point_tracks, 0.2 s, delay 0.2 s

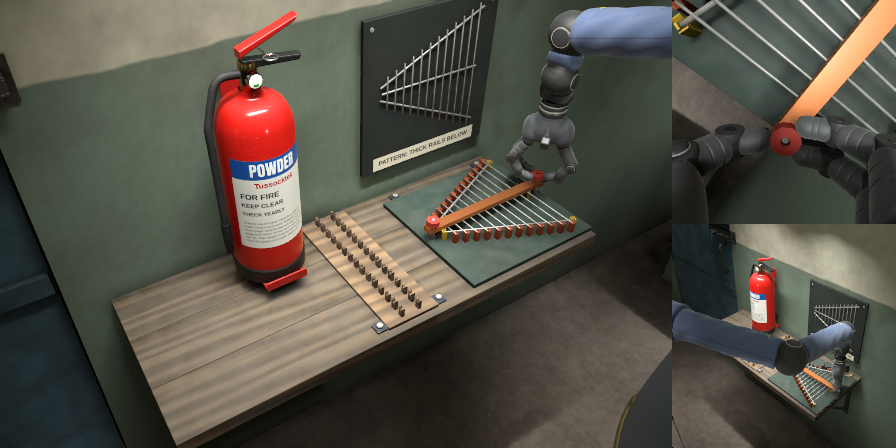R 483 -110 1494, 2 77 64, -91 -25 34, 19, tips 0 -23 159, 15 20 159, -15 19 160. Base. Camera 925, -2 -77 -63
0: (546.3, 134.0, 1.417)
1: (545.1, 179.0, 1.487)
2: (528.3, 175.4, 1.500)
3: (0.000, -0.023, 0.159)
4: (0.015, 0.020, 0.159)
5: (-0.015, 0.019, 0.160)
base: (0.000, 0.000, 0.000)

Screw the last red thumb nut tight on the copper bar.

0: (546.1, 133.9, 1.418)
1: (539.3, 179.9, 1.485)
2: (533.4, 174.4, 1.503)
3: (0.000, -0.016, 0.156)
4: (0.015, 0.016, 0.158)
5: (-0.015, 0.014, 0.158)
